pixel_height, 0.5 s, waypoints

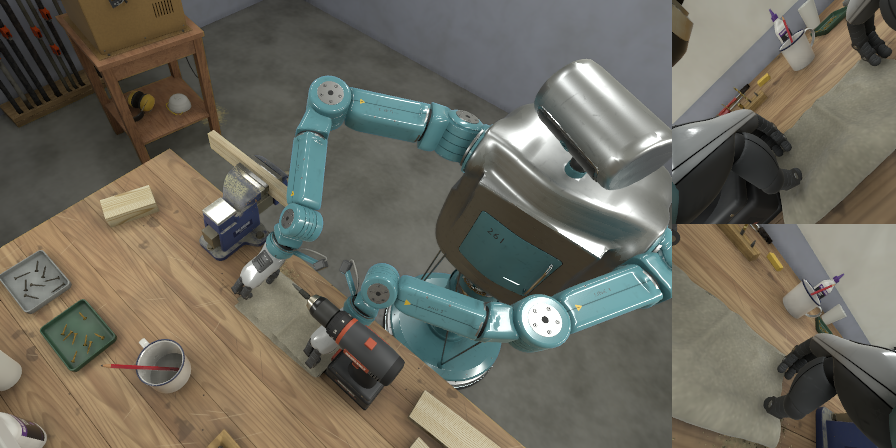R -109 866 414, -9 99 12, -81 0 -59, 41, tips 15 19 125, 21 74 125, 4 74 125. L 43 868 278, -6 100 2, 72 2 69, 30, tips 16 -25 124, 21 -69 125, 4 -72 124. Camera 886, 7 82 57, 100 -8 0

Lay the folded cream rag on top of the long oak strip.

R259288016497497498500t500500500i500500500m500500500 L322347014500500500499t499501500i500500501m500502501
